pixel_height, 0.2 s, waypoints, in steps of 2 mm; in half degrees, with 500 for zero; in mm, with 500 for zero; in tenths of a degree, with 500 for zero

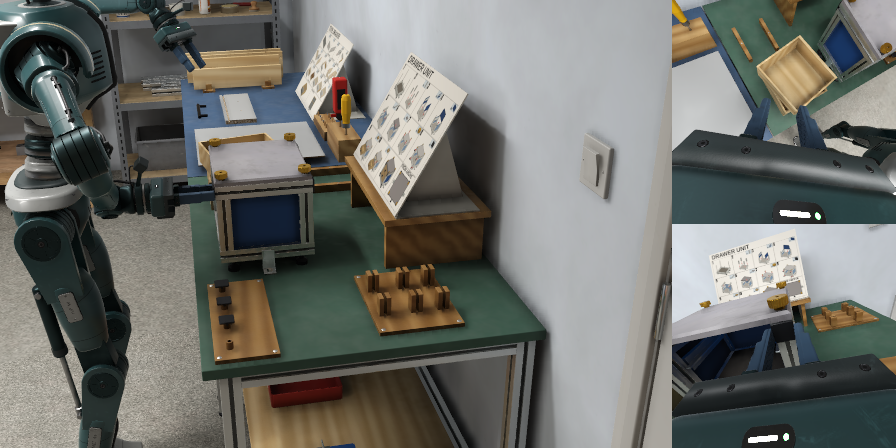R -283 633 1598, 98 0 19, 19 0 -98, 29. L -393 489 2185, 56 77 -31, -48 1 -88, 38. Base. Camera 1641, -1 41 91, 100 2 0

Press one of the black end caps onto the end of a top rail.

R213191505500500500471 L195064576500500500500
